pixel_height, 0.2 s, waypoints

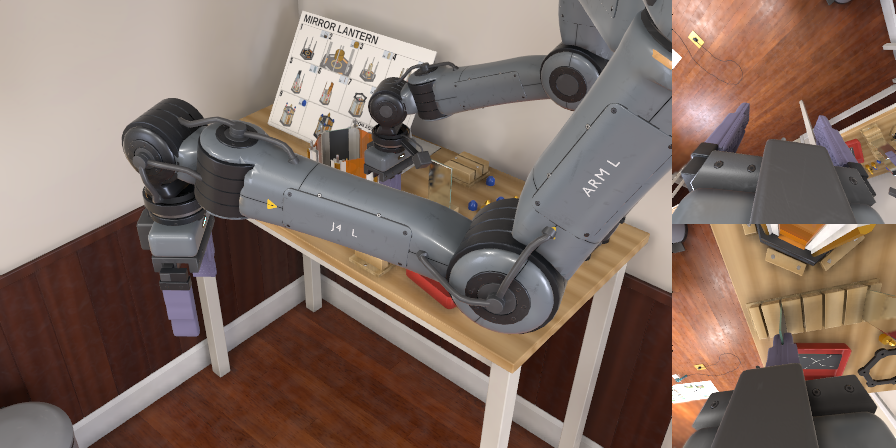R 82 791 1173, 0 100 1, 70 -1 72, 2. L -182 573 659, 0 100 0, 5 0 100, 94. Base. Camera 917, -2 58 81, 100 3 0

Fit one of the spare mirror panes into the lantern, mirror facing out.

R389180170499499500498 L194294345 B500500500
